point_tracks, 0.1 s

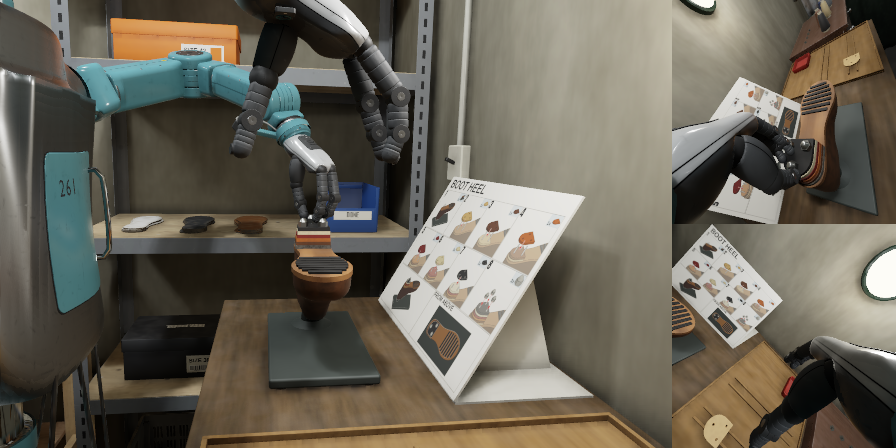R -16 -64 394, -2 99 15, 97 -1 24, 96, tips 15 -12 123, 21 106 124, 4 106 125. L -42 -19 855, -2 99 15, -78 -11 62, 19, tips 15 -30 124, 24 -64 125, 7 -64 125. Base. Camera 314, 2 -99 -15
0: (318.1, -15.1, 0.376)
1: (241.9, 141.7, 0.381)
2: (383.8, 145.4, 0.408)
3: (0.015, -0.012, 0.123)
4: (0.021, 0.106, 0.124)
5: (0.004, 0.106, 0.125)
10: (311.9, 142.4, 0.836)
11: (302.5, 211.2, 0.867)
12: (319.4, 213.5, 0.843)
13: (0.015, -0.030, 0.124)
14: (0.024, -0.064, 0.125)
15: (0.007, -0.064, 0.125)
base: (0.000, 0.000, 0.000)

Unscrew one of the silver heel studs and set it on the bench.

0: (318.3, -14.7, 0.377)
1: (242.2, 141.8, 0.381)
2: (384.0, 145.5, 0.409)
10: (312.0, 143.1, 0.838)
11: (305.3, 211.5, 0.872)
12: (316.7, 214.3, 0.840)
13: (0.016, -0.030, 0.124)
